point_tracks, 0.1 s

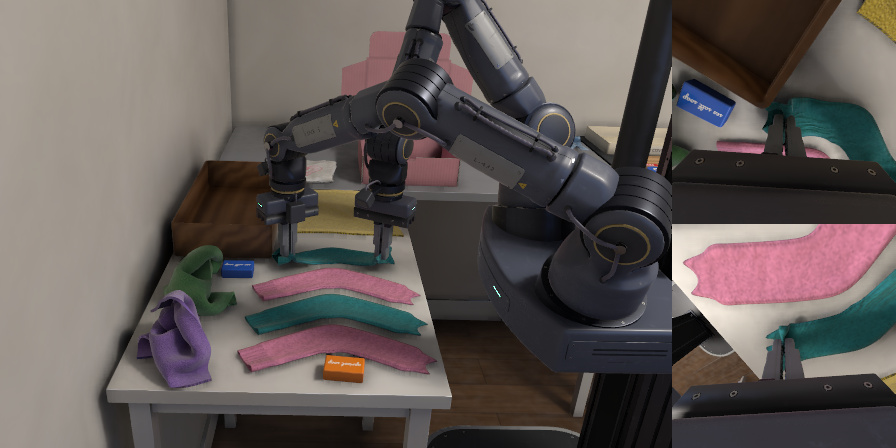R 91 55 1227, -3 91 42, -90 -21 38, 3. L -96 51 1225, -3 91 42, 87 -18 46, 3. Base. Camera 1371, 3 -91 -42
0: (384.9, 194.9, 1.177)
1: (386.2, 252.3, 1.223)
2: (375.4, 249.7, 1.232)
10: (286.7, 192.5, 1.174)
11: (291.9, 247.5, 1.230)
12: (281.4, 249.9, 1.219)
base: (0.000, 0.000, 0.000)

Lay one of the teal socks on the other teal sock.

0: (385.6, 183.6, 1.159)
1: (386.2, 242.0, 1.206)
2: (376.6, 239.7, 1.214)
10: (287.1, 181.1, 1.157)
11: (291.9, 237.6, 1.212)
12: (282.3, 239.7, 1.203)
